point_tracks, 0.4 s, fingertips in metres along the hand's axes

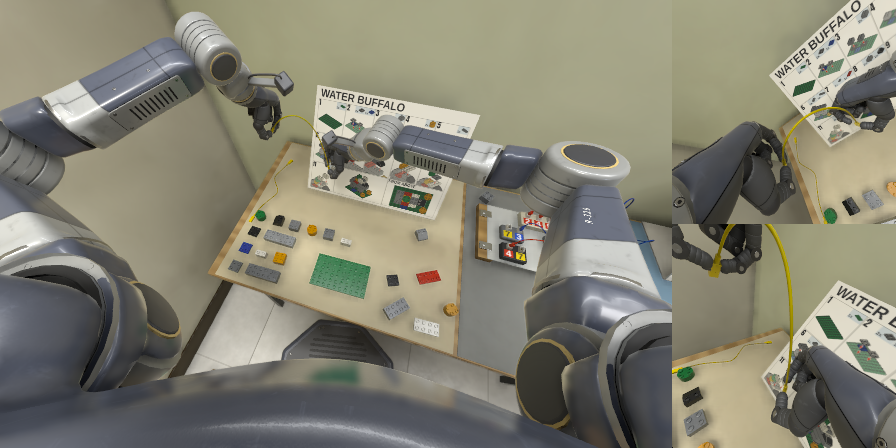R -23 -154 679, -36 55 76, -29 -83 47, 6, tips 18 32 107, 18 62 108, 7 44 74, -10 40 66, -21 39 60. L -161 -219 576, -8 58 81, -24 78 -58, 0, tips 18 -35 107, 20 -55 109, 7 -45 63, -10 -43 56, -22 -42 50. Base. Camera 669, 0 -49 -87
0: (342.9, 135.4, 0.588)
1: (328.4, 173.1, 0.673)
2: (326.0, 166.7, 0.685)
3 thumb: (0.018, 0.032, 0.107)
4 index: (0.018, 0.062, 0.108)
5 middle: (0.007, 0.044, 0.074)
6 ring: (-0.010, 0.040, 0.066)
7 little: (-0.021, 0.039, 0.060)
10: (261.3, 81.9, 0.479)
11: (268.2, 136.2, 0.570)
12: (271.4, 131.7, 0.582)
13 thumb: (0.018, -0.035, 0.107)
14 index: (0.020, -0.055, 0.109)
15 middle: (0.007, -0.045, 0.063)
16 ring: (-0.010, -0.043, 0.056)
17 little: (-0.022, -0.042, 0.050)
base: (0.000, 0.000, 0.000)

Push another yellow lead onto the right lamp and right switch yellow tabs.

0: (343.0, 135.3, 0.588)
1: (328.1, 172.3, 0.674)
2: (326.3, 167.3, 0.683)
3 thumb: (0.018, 0.035, 0.107)
4 index: (0.019, 0.054, 0.108)
7 little: (-0.022, 0.039, 0.060)
10: (261.4, 81.9, 0.479)
11: (268.2, 136.2, 0.570)
12: (271.4, 131.7, 0.582)
13 thumb: (0.019, -0.042, 0.104)
14 index: (0.020, -0.047, 0.104)
15 middle: (0.007, -0.045, 0.064)
17 little: (-0.021, -0.041, 0.051)
